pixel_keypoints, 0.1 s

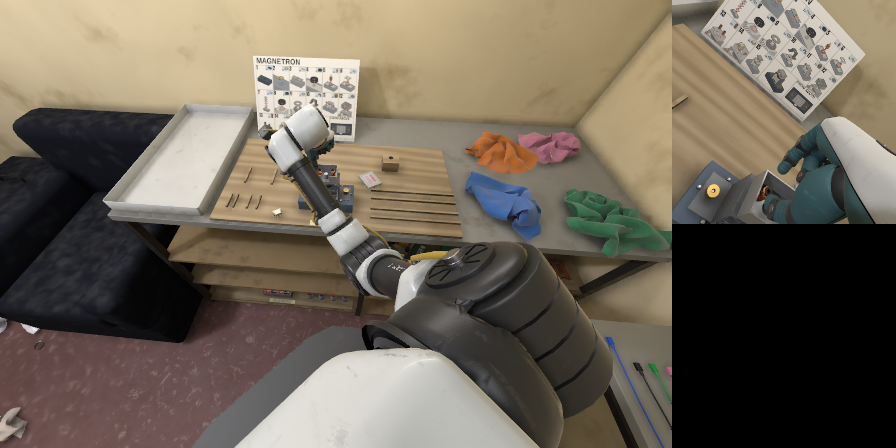R -58 -186 750, 4 52 85, 4 -85 52, 13, tips 15 27 124, 15 66 126, 7 43 74, -10 40 66, -21 39 59. Base. Head -41 53. Camera 677, 0 -60 -80

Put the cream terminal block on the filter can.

R471354499477410502477401496t500501500i500499500m500500500r500500500l500500499 B500500500 E500500
